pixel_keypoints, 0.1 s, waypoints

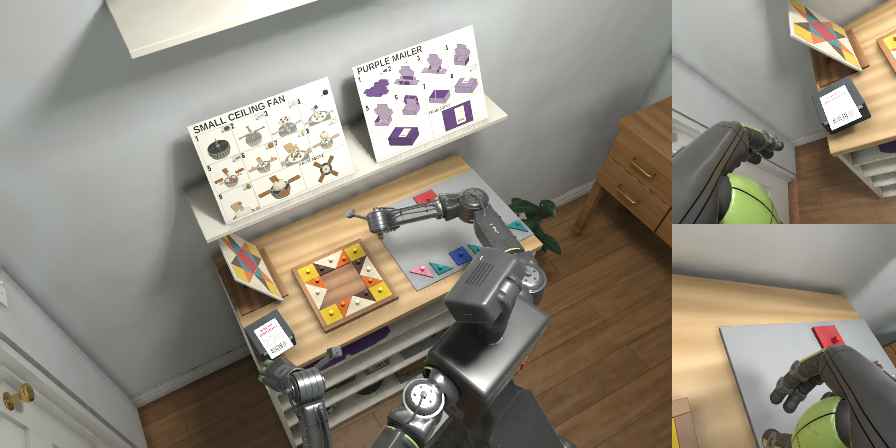R 164 31 1874, 4 61 79, 37 -74 56, 22, tips 15 28 125, 24 65 125, 6 65 125, -10 40 66, -21 38 59. L -113 391 1324, 6 61 79, 72 52 -46, 96, tips 15 12 123, 21 -106 124, 4 -106 125, -13 -107 122, -28 -104 102. Base. Camera 2400, -5 -62 -79

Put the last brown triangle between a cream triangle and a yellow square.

R569464513565505511571489513t500500500i500501500m500500500r500500499l500501501 L447706500470760500438713500 B500500500
